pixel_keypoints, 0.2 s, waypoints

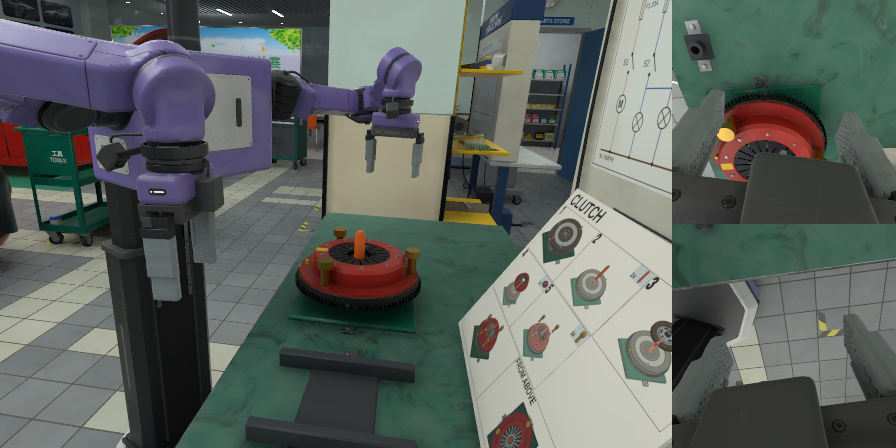R -178 55 512, -2 95 31, -10 30 -95, 94. L 127 -123 957, -3 95 30, 91 15 -38, 94. Base. Camera 401, 4 -95 -30

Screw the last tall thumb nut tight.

R342420499 L565334535585417535537410532 B500500500
